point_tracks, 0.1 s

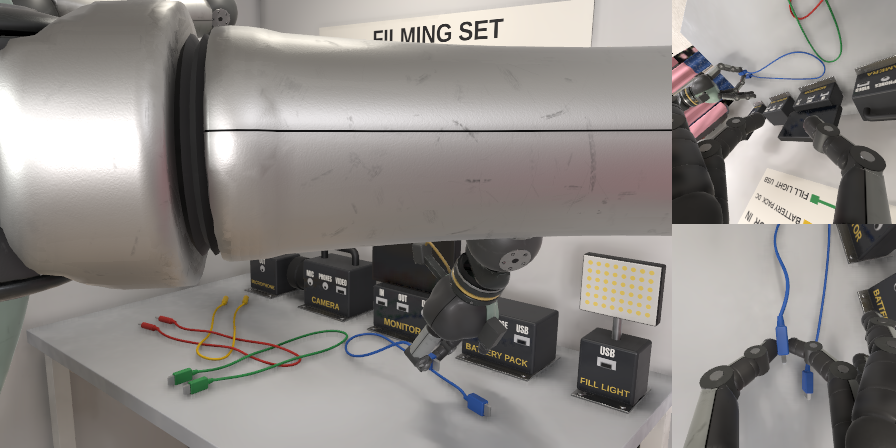R 124 171 803, -21 69 69, 80 -29 53, 5, tips 0 -13 145, 23 79 145, 0 9 147, -23 79 145. L -72 -78 1000, 46 87 -18, -3 22 98, 38, tips 0 29 145, 23 -99 132, 0 -27 147, -23 -99 132. Base. Camera 395, 0 -98 -20
0: (464.1, 299.5, 0.720)
1: (424.4, 359.7, 0.797)
2: (438.4, 351.8, 0.810)
3: (0.000, -0.013, 0.145)
4: (0.023, 0.079, 0.145)
5: (0.000, 0.009, 0.147)
6: (-0.023, 0.079, 0.145)
10: (257.7, 111.8, 1.022)
11: (290.8, 179.7, 1.029)
12: (289.2, 169.1, 0.972)
13: (0.000, 0.029, 0.145)
14: (0.023, -0.099, 0.132)
15: (0.000, -0.027, 0.147)
16: (-0.023, -0.099, 0.132)
base: (0.000, 0.000, 0.000)

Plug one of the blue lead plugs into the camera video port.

0: (445.8, 286.0, 0.743)
1: (405.8, 331.6, 0.833)
2: (415.0, 323.0, 0.844)
3: (0.000, 0.004, 0.137)
4: (0.023, 0.078, 0.145)
5: (0.000, -0.017, 0.132)
6: (-0.023, 0.078, 0.145)
10: (258.0, 112.1, 1.022)
11: (291.1, 179.9, 1.029)
12: (289.5, 169.3, 0.972)
14: (0.023, -0.102, 0.129)
16: (-0.023, -0.102, 0.129)
